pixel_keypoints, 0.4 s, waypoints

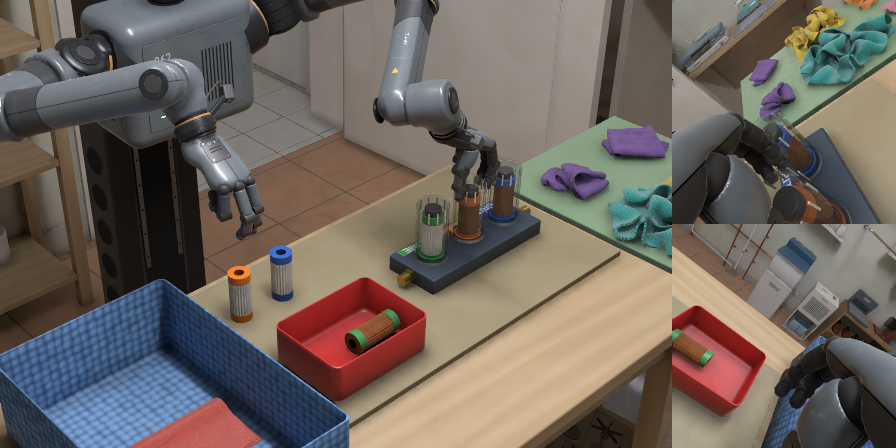R -155 -8 1704, 1 84 54, 65 40 -64, 49, tips 17 14 123, 26 79 125, 6 80 125, -13 40 67. L 241 -67 1969, 0 85 53, -68 39 -62, 50, tips 15 -11 124, 26 -77 125, 6 -79 124, -14 -43 56. Base. Camera 1990, -1 -84 -54

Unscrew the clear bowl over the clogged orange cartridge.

R393387500t500500500i500500500r500500500 L639349500631450500639428500t503479497i499508499m500510497r500500500
